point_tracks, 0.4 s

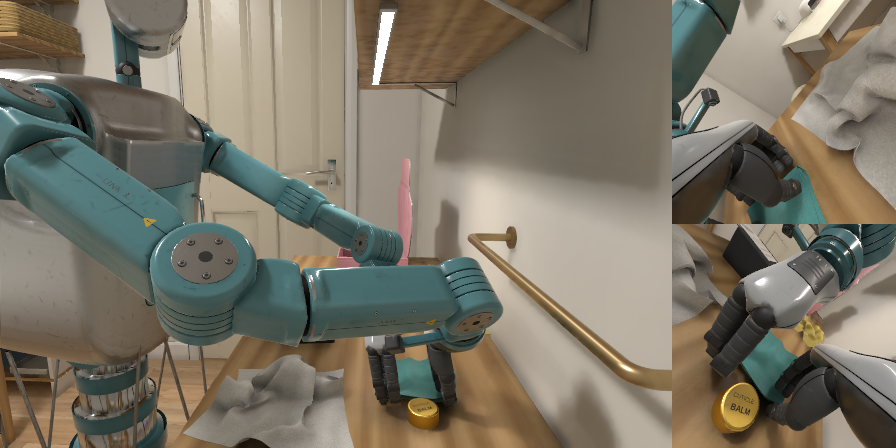R 164 249 601, 15 97 21, 6 -22 97, 20, tips 15 29 124, 21 65 126, 4 64 125. L 75 248 607, 14 98 15, 6 -16 99, 21, tips 15 -29 124, 21 -65 125, 4 -64 125. Base. Camera 378, 0 -98 -19
0: (437.4, 315.7, 0.575)
1: (447.5, 398.1, 0.581)
2: (442.0, 381.1, 0.621)
3: (0.015, 0.029, 0.124)
4: (0.021, 0.065, 0.126)
5: (0.004, 0.064, 0.125)
10: (374.9, 312.0, 0.589)
11: (384.2, 379.9, 0.627)
12: (385.9, 395.0, 0.587)
13: (0.015, -0.029, 0.124)
14: (0.021, -0.065, 0.125)
15: (0.004, -0.064, 0.125)
base: (0.000, 0.000, 0.000)

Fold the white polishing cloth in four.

0: (437.7, 314.5, 0.574)
1: (447.9, 397.3, 0.579)
2: (442.3, 380.2, 0.619)
3: (0.015, 0.028, 0.125)
5: (0.004, 0.065, 0.125)
10: (374.9, 311.1, 0.587)
11: (384.2, 379.1, 0.625)
12: (386.0, 394.5, 0.585)
13: (0.015, -0.028, 0.124)
14: (0.021, -0.066, 0.125)
15: (0.004, -0.066, 0.125)
